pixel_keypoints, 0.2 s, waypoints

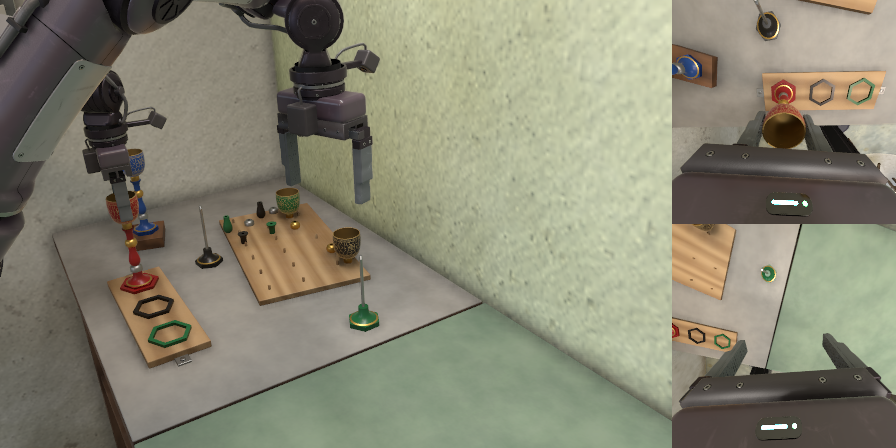R -13 -52 826, 6 91 41, 76 23 -61, 110. L -376 -29 1120, 6 91 42, 40 36 -84, 53. Base. Camera 1406, -6 -91 -42

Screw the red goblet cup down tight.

R483303500 L274379500286485502290465498 B500500500
